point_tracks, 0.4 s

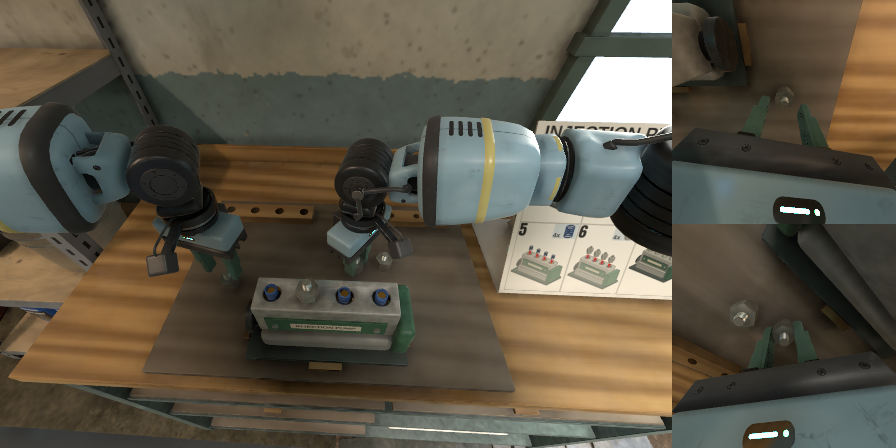R 38 72 521, 0 67 74, -65 56 -51, 27. L -193 74 470, 0 67 74, -96 -21 19, 41. Base. Head 3 48. Camera 474, 0 -67 -74
0: (359.8, 217.9, 0.432)
1: (362.8, 253.7, 0.533)
2: (347.7, 269.5, 0.509)
10: (194.7, 217.9, 0.381)
11: (205.8, 262.2, 0.476)
12: (237.2, 270.7, 0.464)
base: (0.000, 0.000, 0.000)
head: (0.055, 0.839)

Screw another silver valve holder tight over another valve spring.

0: (360.4, 208.3, 0.416)
1: (359.0, 251.3, 0.510)
2: (352.5, 258.8, 0.499)
